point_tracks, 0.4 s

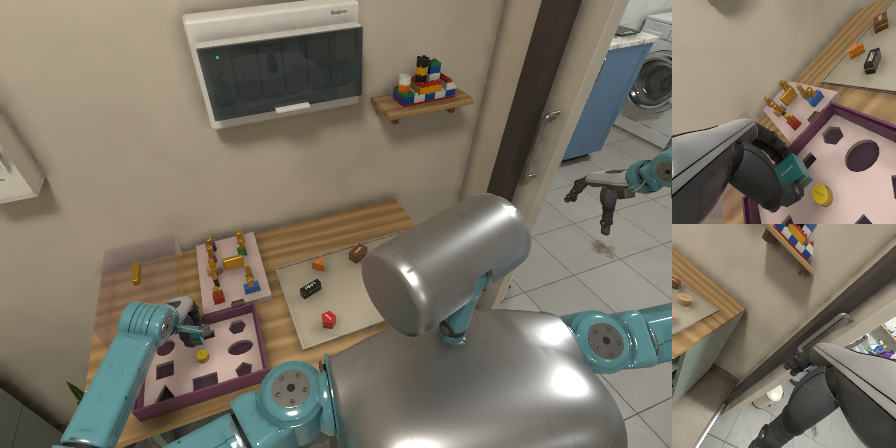R 574 -25 862, 3 75 66, -19 -65 74, 96, tips 15 -12 123, 21 106 124, 4 106 125. L -323 245 848, 3 75 66, 21 64 -73, 32, tips 15 -23 124, 24 -70 125, 7 -69 126. Base. Camera 826, -3 -75 -66
0: (610.1, 167.5, 0.782)
1: (604.5, 228.6, 0.819)
2: (569.8, 196.8, 0.905)
3: (0.015, -0.012, 0.123)
4: (0.021, 0.106, 0.124)
5: (0.004, 0.106, 0.125)
10: (174.7, 299.1, 0.768)
11: (190.6, 341.9, 0.829)
12: (192.1, 322.2, 0.867)
13: (0.015, -0.023, 0.124)
14: (0.024, -0.070, 0.125)
15: (0.007, -0.069, 0.126)
base: (0.000, 0.000, 0.000)

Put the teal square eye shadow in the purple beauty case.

0: (610.1, 167.5, 0.782)
1: (604.5, 228.6, 0.819)
2: (569.8, 196.7, 0.904)
10: (138.8, 325.5, 0.753)
11: (158.6, 364.3, 0.819)
12: (159.2, 349.5, 0.846)
13: (0.016, -0.033, 0.122)
14: (0.024, -0.065, 0.124)
15: (0.007, -0.064, 0.124)
